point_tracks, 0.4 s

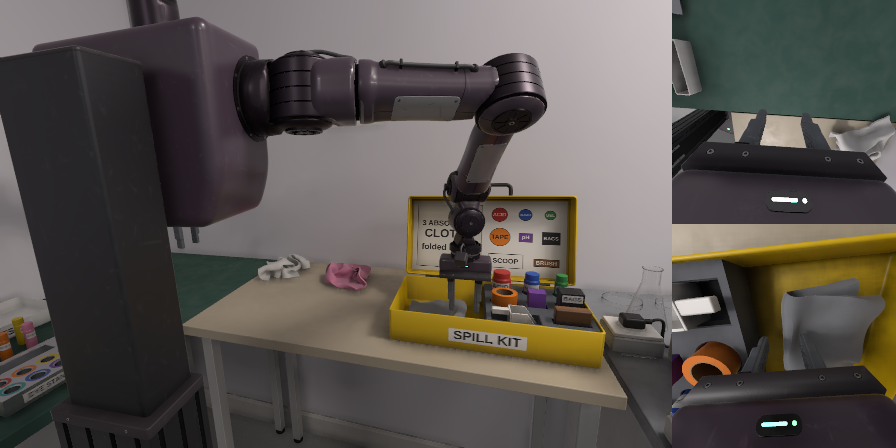R 304 194 854, 6 97 22, -94 -2 35, 44. L -449 54 1092, 5 97 22, 36 -23 90, 50. Base. Camera 450, -5 -97 -22
0: (464.2, 256.3, 0.827)
1: (477.5, 305.8, 0.842)
2: (449.0, 303.0, 0.865)
10: (181.6, 201.7, 1.065)
11: (195.7, 237.6, 1.124)
12: (178.8, 243.9, 1.060)
base: (0.000, 0.000, 0.000)

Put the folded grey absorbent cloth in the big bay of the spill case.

0: (468.5, 247.4, 0.819)
1: (481.9, 297.6, 0.834)
2: (453.0, 295.0, 0.856)
10: (181.5, 201.7, 1.065)
11: (195.7, 237.6, 1.124)
12: (178.8, 243.9, 1.060)
